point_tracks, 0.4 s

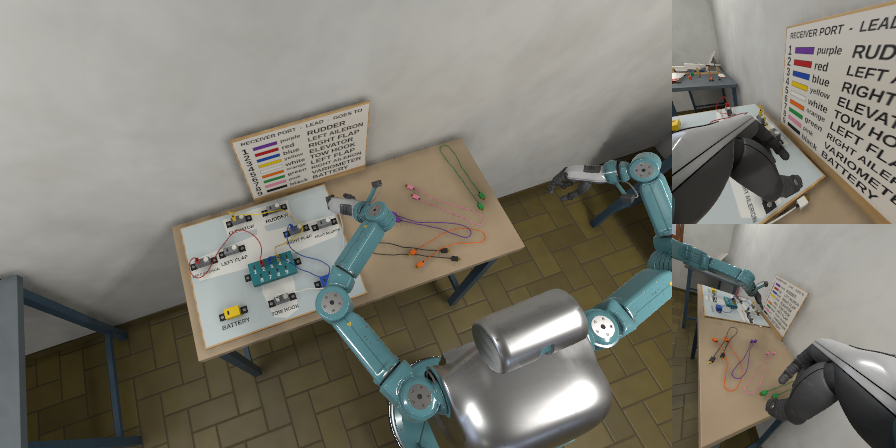R 661 -90 1263, -26 53 80, -85 -52 7, 15, tips 15 26 124, 15 68 125, 6 44 74. L 9 -89 1372, -6 -33 94, 100 -9 3, 16, tips 15 -25 124, 15 -68 125, 7 -44 74. Base. Camera 1356, -2 -43 -90
0: (586.6, 167.2, 1.167)
1: (562.0, 195.9, 1.262)
2: (551.7, 189.9, 1.264)
3: (0.015, 0.026, 0.124)
4: (0.015, 0.068, 0.125)
5: (0.006, 0.044, 0.074)
10: (340.6, 206.4, 1.259)
11: (343.4, 195.1, 1.372)
12: (332.5, 196.1, 1.371)
13: (0.015, -0.025, 0.124)
14: (0.015, -0.068, 0.125)
15: (0.007, -0.044, 0.074)
base: (0.000, 0.000, 0.000)

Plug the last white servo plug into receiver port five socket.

0: (586.5, 167.1, 1.167)
1: (562.0, 195.9, 1.262)
2: (551.7, 189.9, 1.264)
4: (0.015, 0.067, 0.125)
10: (341.7, 207.0, 1.278)
11: (343.5, 195.4, 1.391)
12: (332.8, 196.6, 1.390)
13: (0.015, -0.026, 0.124)
15: (0.007, -0.043, 0.074)
